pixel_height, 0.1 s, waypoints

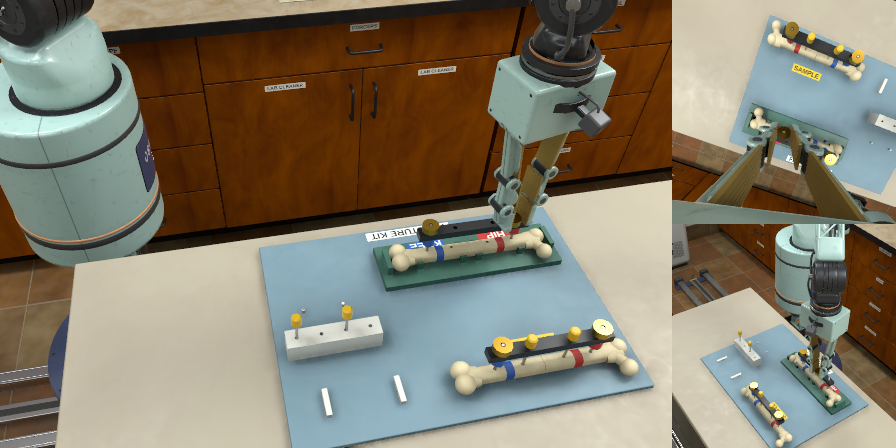R 267 643 668, 0 100 -1, -91 -1 -41, 24. Base. Camera 775, 1 71 70, 100 -1 0

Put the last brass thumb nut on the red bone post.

R521199133501474500492 B501500500
